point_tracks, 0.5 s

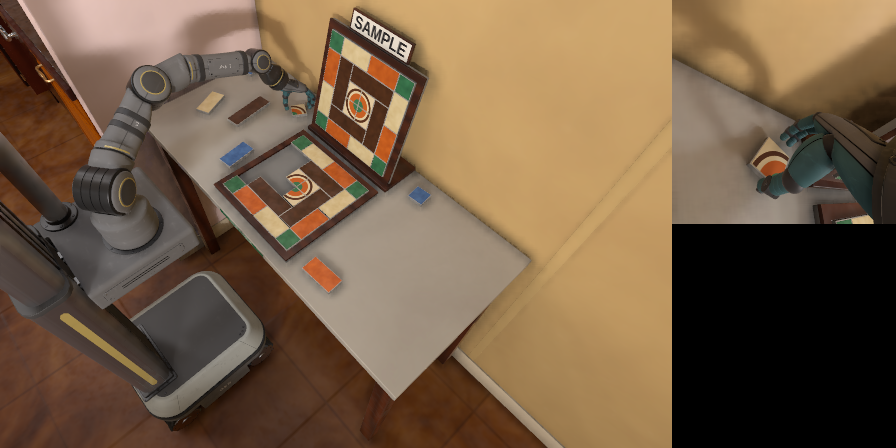R -120 -377 1375, -1 56 83, 98 -18 13, 58, tips 13 4 104, 18 75 105, 4 75 105. Base. Camera 960, 1 -56 -83
0: (294.6, 72.9, 1.275)
1: (285.0, 106.5, 1.370)
2: (309.3, 102.9, 1.380)
3: (0.013, 0.004, 0.104)
4: (0.018, 0.075, 0.105)
5: (0.004, 0.075, 0.105)
base: (0.000, 0.000, 0.000)

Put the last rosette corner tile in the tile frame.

0: (295.3, 76.8, 1.285)
1: (289.3, 109.3, 1.382)
2: (306.1, 106.8, 1.389)
3: (0.013, 0.017, 0.104)
4: (0.018, 0.061, 0.105)
5: (0.004, 0.062, 0.105)
